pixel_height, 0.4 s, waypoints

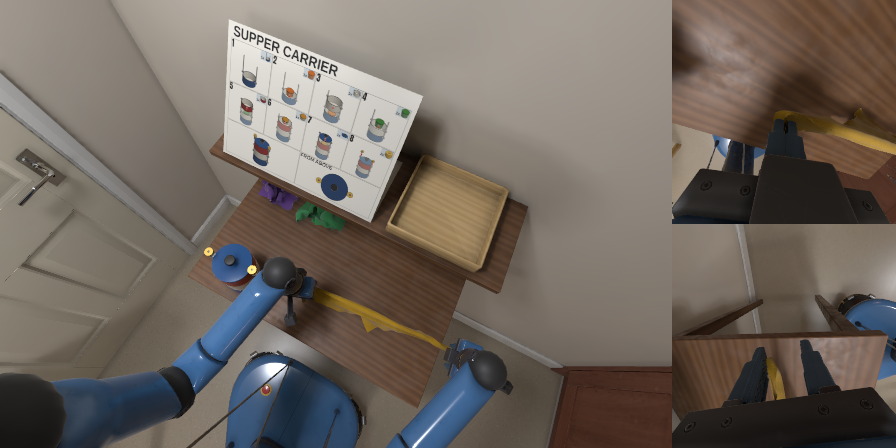R 332 946 21, 6 99 13, -38 14 -92, 40. L -70 929 185, 19 98 -1, 97 -19 -16, 3. Base. Camera 1037, 2 92 40, 100 -2 0

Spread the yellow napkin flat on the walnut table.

R457358092499503498500 L303292108501497503497 B500500500
